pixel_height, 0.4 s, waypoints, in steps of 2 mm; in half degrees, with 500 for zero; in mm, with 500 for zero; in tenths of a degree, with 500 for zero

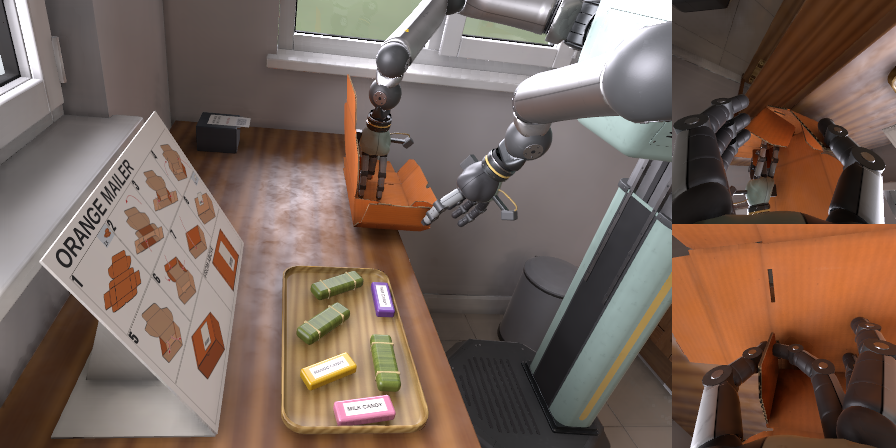R 145 510 1096, -2 99 13, 7 14 -99, 0, tips 0 -21 143, 23 80 144, 0 -7 140, -23 79 144. L 283 451 818, -36 89 29, -78 -11 -62, 80, tips 0 50 145, 23 -48 146, 0 -47 147, -23 -48 146. Base. Camera 1336, 6 52 85, 99 -12 0

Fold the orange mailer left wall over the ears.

R367179408499499499500t500521491i500498501m500477481r500499501 L440206443470524518499t500498500i500501500m500500500r500500500 B500500500
